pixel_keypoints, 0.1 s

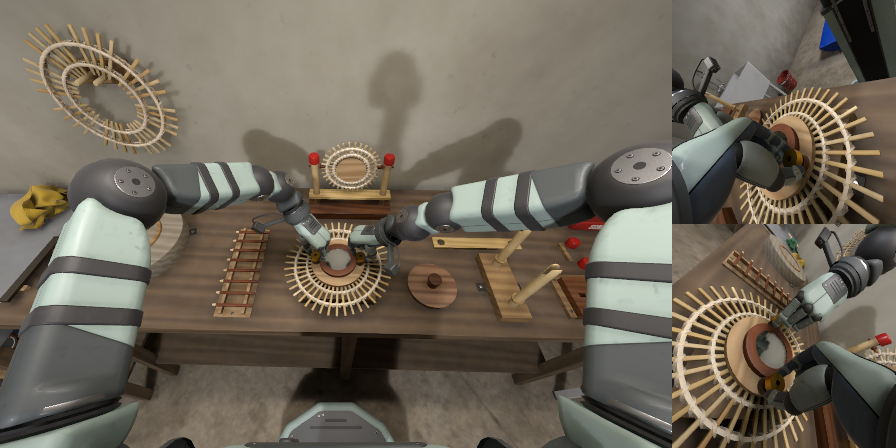R 62 80 671, 1 64 77, -86 -40 33, 10, tips 11 23 104, 13 54 105, 6 37 54, -9 36 47. L -50 80 674, 0 64 77, -85 -41 34, 11, tips 13 -22 104, 13 -54 105, 6 -37 54, -9 -35 49. Base. Head 0 50. Camera 648, 0 -63 -77

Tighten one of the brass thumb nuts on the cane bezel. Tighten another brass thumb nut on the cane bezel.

R527501502525551500521542502t503513497i501490497m500500500r500499500 L477503501477542501481551500t499489498i501508498m500499499r500499499 B500500500
